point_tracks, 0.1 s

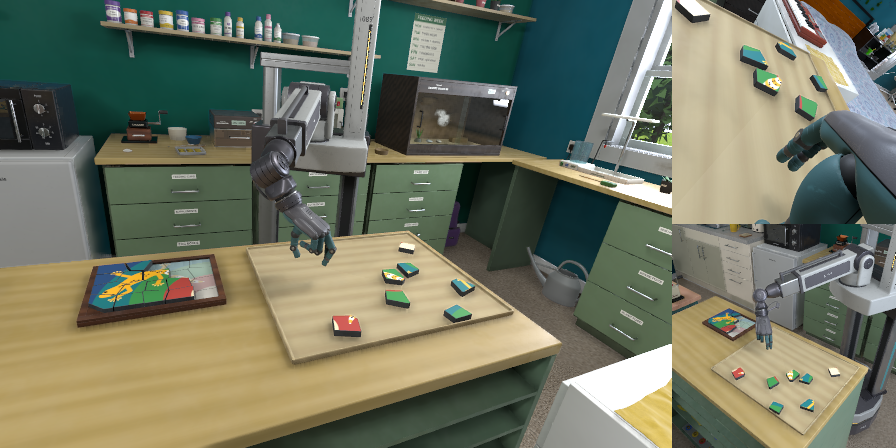R -59 78 904, -10 92 39, 96 20 -21, 58, tips 15 11 122, 23 84 123, 7 84 123, -8 32 78, -18 32 70. Base. Camera 490, 9 -92 -38
0: (314.7, 209.4, 0.858)
1: (295.8, 251.8, 0.912)
2: (325.9, 258.6, 0.896)
3: (0.015, 0.011, 0.122)
4: (0.023, 0.084, 0.123)
5: (0.007, 0.084, 0.123)
6: (-0.008, 0.032, 0.078)
7: (-0.018, 0.032, 0.070)
base: (0.000, 0.000, 0.000)

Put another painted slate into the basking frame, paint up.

0: (339.1, 210.7, 0.865)
1: (318.7, 253.8, 0.915)
2: (350.1, 258.3, 0.909)
3: (0.015, 0.010, 0.122)
6: (-0.008, 0.031, 0.077)
7: (-0.018, 0.033, 0.071)
